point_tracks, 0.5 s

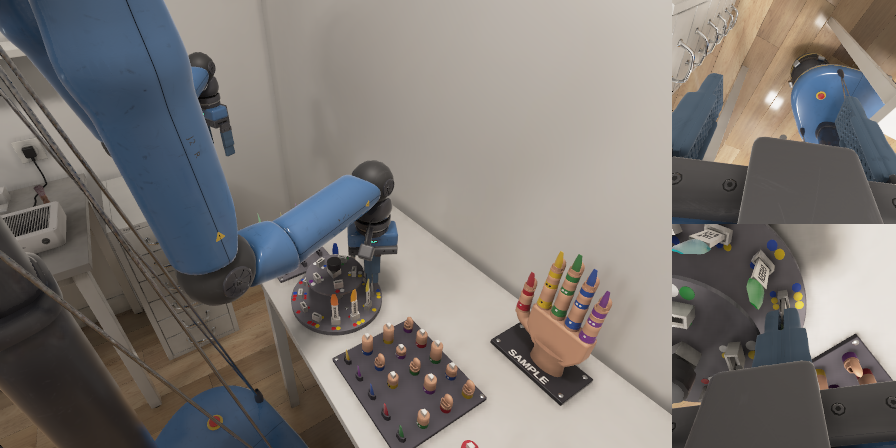R 76 107 818, 5 82 58, 100 -4 -4, 2. L -346 -229 1148, 5 81 58, 76 35 -55, 94. Base. Camera 634, -5 -81 -58
0: (371.1, 227.6, 0.749)
1: (365.7, 273.8, 0.819)
2: (376.3, 273.5, 0.818)
10: (208.3, 105.5, 1.078)
11: (229.8, 150.3, 1.117)
12: (207.0, 141.2, 1.179)
base: (0.000, 0.000, 0.000)

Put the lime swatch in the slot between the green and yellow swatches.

0: (371.1, 229.3, 0.752)
1: (362.2, 275.4, 0.822)
2: (379.9, 274.8, 0.820)
10: (208.3, 105.5, 1.078)
11: (229.8, 150.3, 1.116)
12: (206.9, 141.1, 1.179)
